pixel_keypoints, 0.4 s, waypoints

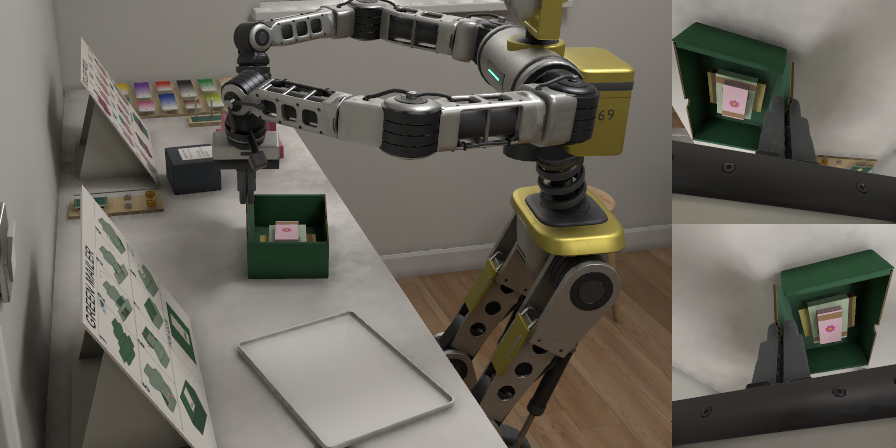R -170 -168 1806, -1 99 17, 100 1 4, 2. L -157 -50 1553, -5 77 63, -99 1 -10, 2. Base. Camera 792, 1 -91 -42

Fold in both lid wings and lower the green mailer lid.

R427289499418376500426377498 L421372502411456500421455502 B500500500
